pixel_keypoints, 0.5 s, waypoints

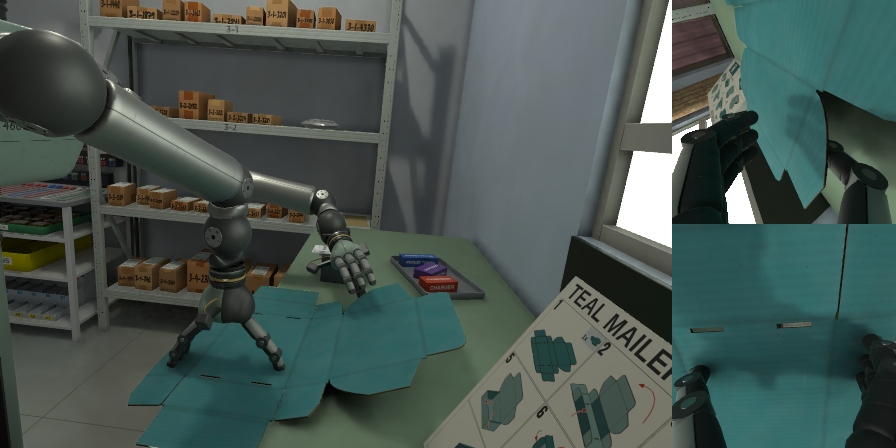R -189 241 724, -6 97 22, -99 -8 8, 126, tips 0 -91 135, 23 89 137, 0 89 137, -23 89 137. L 59 148 884, 31 62 -72, 21 69 69, 62, tips 0 42 145, 23 -38 147, 0 -38 147, -23 -38 147. Base. Camera 1218, 7 -97 -23

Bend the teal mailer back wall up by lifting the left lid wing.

R395614498432718501352699499t500505503i500498501m500497501r500497501 L496527501519594492501569501t500496500i500500500m500500500r500500500 B500500500
